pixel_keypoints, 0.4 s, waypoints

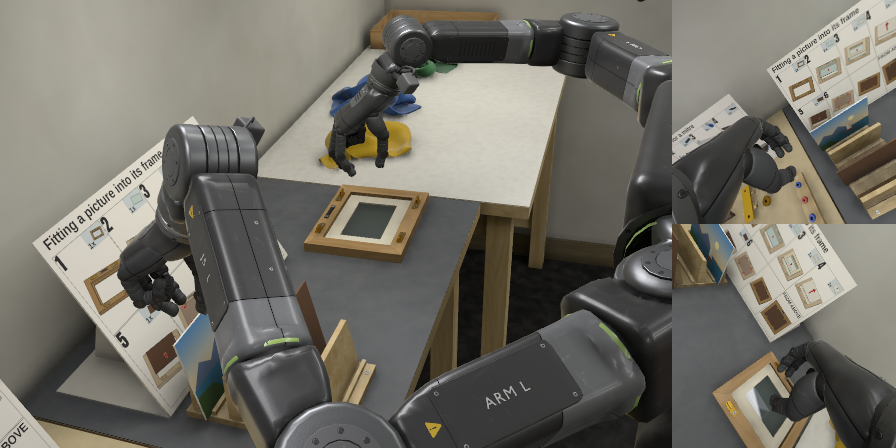R 50 -105 1320, 19 81 55, -98 21 3, 35, tips 15 22 124, 24 72 125, 6 73 125, -10 40 66, -22 39 60. L -165 86 845, 20 80 57, 91 5 -40, 20, tips 15 -30 124, 24 -65 125, 6 -64 125, -10 -40 66, -22 -39 60. Base. Camera 754, -6 -86 -51

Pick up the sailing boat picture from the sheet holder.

R560263385572360407545374390t500500500i500499500m500500500r500500500l500500500 L292530616352630613323630614t500500500i500500500m501500500r500500500l500500500 B500500500
